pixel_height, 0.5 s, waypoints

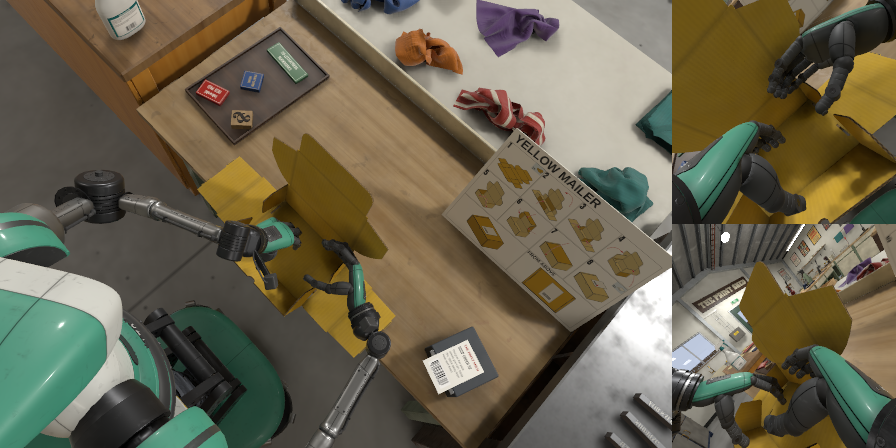R 17 1055 288, -88 14 45, 45 -7 89, 72, tips 15 4 124, 21 91 125, 4 91 125, -12 91 122, -31 97 106. L -78 1102 315, -12 99 -9, -79 -15 -59, 82, tips 15 2 124, 21 -95 125, 4 -96 125, -12 -96 122, -28 -97 106. Base. Camera 1183, 5 94 34, 100 -5 0

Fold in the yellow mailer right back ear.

R316264110495500510501t500501500i500500500m500500500r500500500l499491503 L260267069496508506499t500500500i500500500m500500500r500500500l500501500 B500500500
